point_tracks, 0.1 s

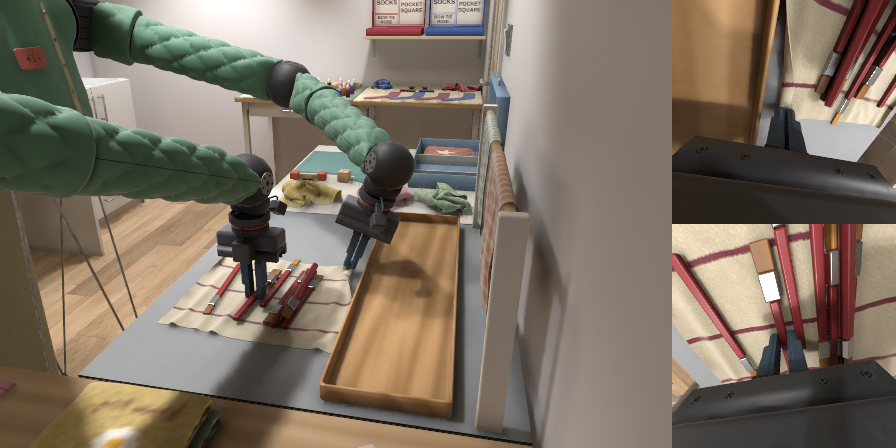R -144 120 967, 1 93 38, 96 9 -26, 11. L 30 72 1057, -32 85 42, -92 -38 7, 2. Base. Camera 494, -1 -93 -38
0: (249.6, 228.5, 0.922)
1: (246.5, 289.1, 0.971)
2: (262.6, 291.2, 0.963)
10: (371.7, 207.1, 1.006)
11: (345.2, 257.7, 1.057)
12: (355.8, 262.0, 1.056)
base: (0.000, 0.000, 0.000)

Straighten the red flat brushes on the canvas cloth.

0: (254.0, 229.2, 0.920)
1: (251.3, 289.9, 0.969)
2: (266.3, 291.9, 0.961)
10: (371.6, 207.1, 1.006)
11: (344.5, 257.4, 1.057)
12: (356.5, 262.4, 1.056)
